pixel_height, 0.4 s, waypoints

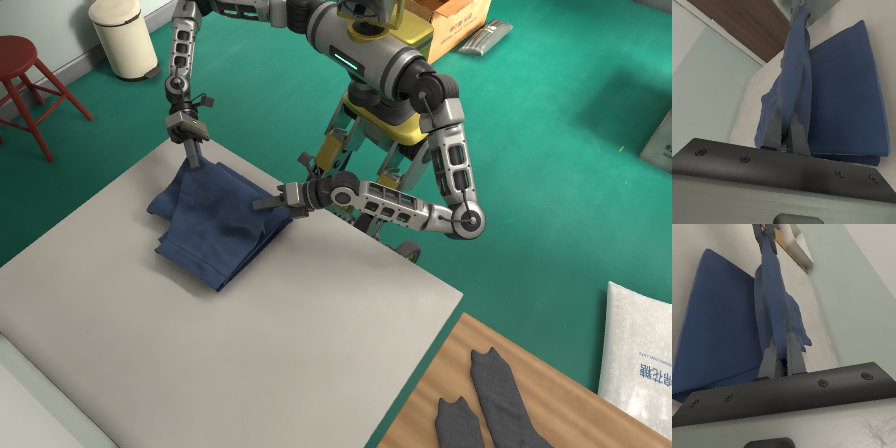R -324 935 815, 30 36 -88, -34 -83 -45, 9. L -159 936 693, -93 36 3, 34 83 45, 8. Base. Camera 1052, 2 82 57, 100 -2 0

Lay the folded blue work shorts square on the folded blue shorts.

R213165071501500499497 L274204070502499499496 B500500500
